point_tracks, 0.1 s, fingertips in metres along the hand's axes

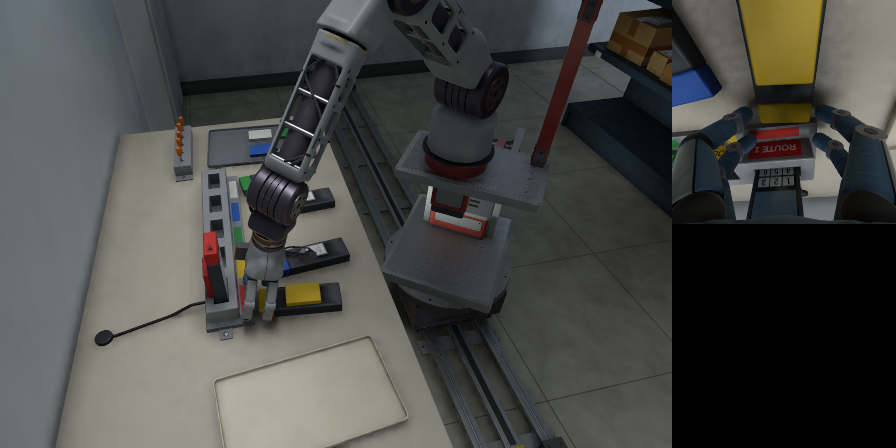R -153 140 917, -24 74 63, 11 66 -74, 69, tips 18 -43 147, 18 43 147, -18 43 147, -18 -42 147. Base. Camera 744, 0 -75 -66
0: (264.9, 252.0, 0.842)
1: (256.0, 278.4, 0.950)
2: (255.4, 314.4, 0.884)
3 thumb: (0.018, -0.043, 0.147)
4 index: (0.018, 0.043, 0.147)
5 middle: (-0.018, 0.043, 0.147)
6 ring: (-0.018, -0.042, 0.147)
base: (0.000, 0.000, 0.000)

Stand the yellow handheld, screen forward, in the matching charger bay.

0: (266.3, 254.8, 0.847)
1: (256.8, 280.6, 0.955)
2: (256.3, 316.9, 0.888)
6 ring: (-0.018, -0.043, 0.147)
